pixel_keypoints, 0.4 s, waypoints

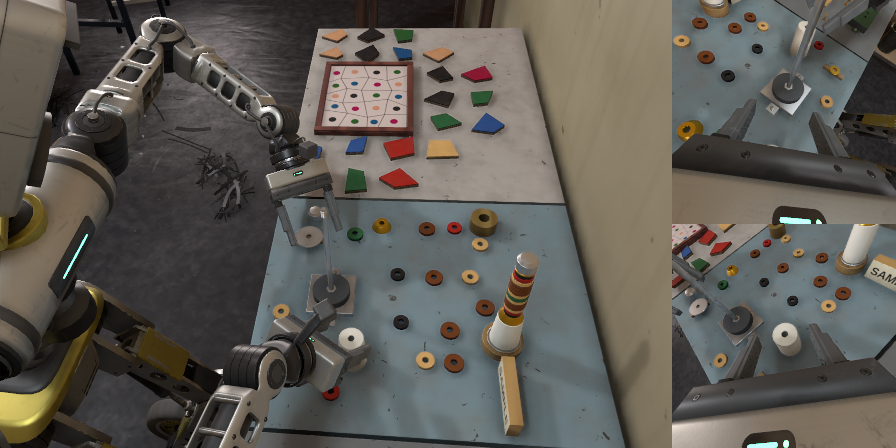R 10 173 867, 52 -2 86, 77 44 -46, 67. L -37 14 1025, 32 95 -1, -93 31 -21, 75. Base. Camera 848, -5 -67 -74

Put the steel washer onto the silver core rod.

R461694500483645501530693499 L446403560447503559492477562 B500500500
